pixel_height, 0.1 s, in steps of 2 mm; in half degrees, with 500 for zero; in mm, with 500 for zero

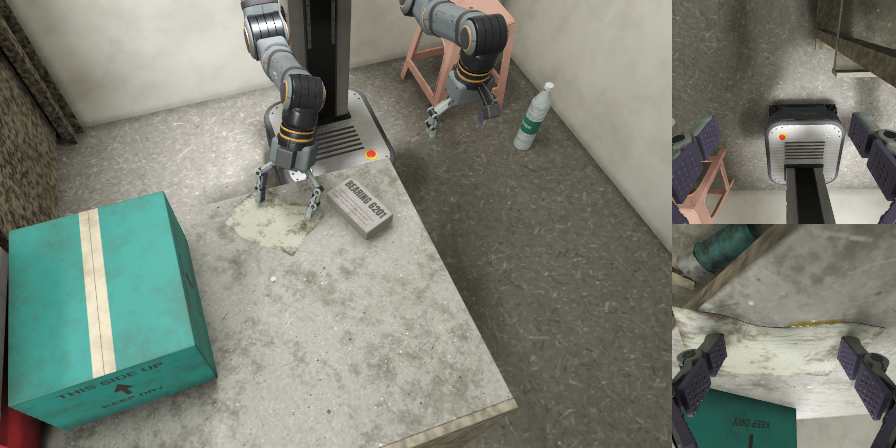R -96 800 560, -18 87 -45, 93 1 -37, 97. L 261 761 739, 0 100 0, -95 0 -32, 106. Camera 1590, 1 84 55, 100 -1 0

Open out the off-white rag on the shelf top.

R286208393501502498499 L455128414
